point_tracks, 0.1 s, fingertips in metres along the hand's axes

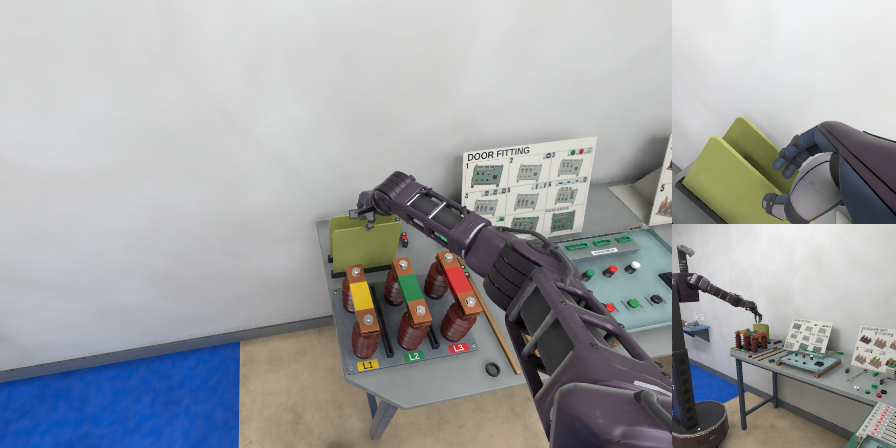R 74 -6 794, -2 68 74, -23 -72 65, 23, tips 13 22 104, 20 57 105, 5 57 105, -8 34 55, -18 33 50. Base. Head -9 49. Camera 821, 0 -66 -75
0: (370.1, 182.6, 0.706)
1: (368.1, 227.0, 0.780)
2: (362.9, 214.3, 0.808)
3 thumb: (0.013, 0.022, 0.104)
4 index: (0.020, 0.057, 0.105)
5 middle: (0.005, 0.057, 0.105)
6 ring: (-0.008, 0.034, 0.055)
7 little: (-0.018, 0.033, 0.050)
base: (0.000, 0.000, 0.000)
head: (-0.151, 0.852)

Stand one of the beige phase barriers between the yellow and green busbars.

0: (367.8, 179.8, 0.713)
1: (365.9, 224.1, 0.787)
2: (361.6, 211.0, 0.816)
3 thumb: (0.013, 0.021, 0.104)
4 index: (0.020, 0.058, 0.105)
5 middle: (0.005, 0.058, 0.105)
